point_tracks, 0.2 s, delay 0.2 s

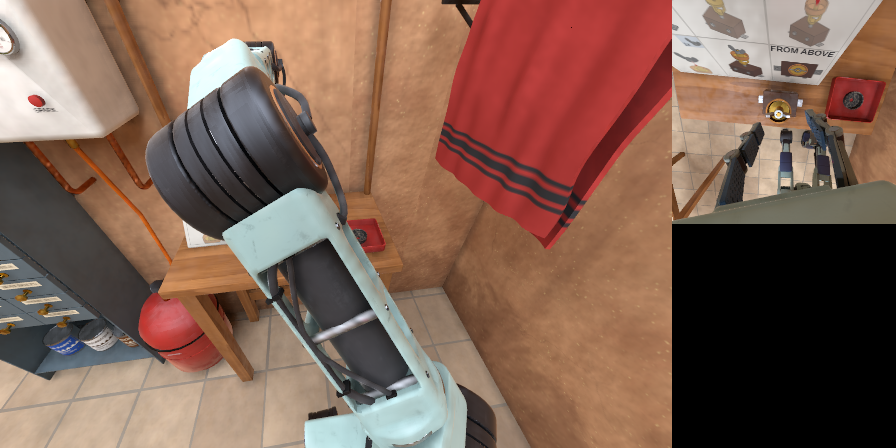R -139 -71 612, 0 75 67, 88 -32 36, 74. Base. Camera 558, 0 -75 -66
0: (271.8, 149.8, 0.532)
1: (261.6, 200.0, 0.595)
2: (297.2, 189.8, 0.629)
base: (0.000, 0.000, 0.000)

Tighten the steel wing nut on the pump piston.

0: (277.8, 136.3, 0.515)
1: (268.9, 191.6, 0.572)
2: (299.6, 176.3, 0.622)
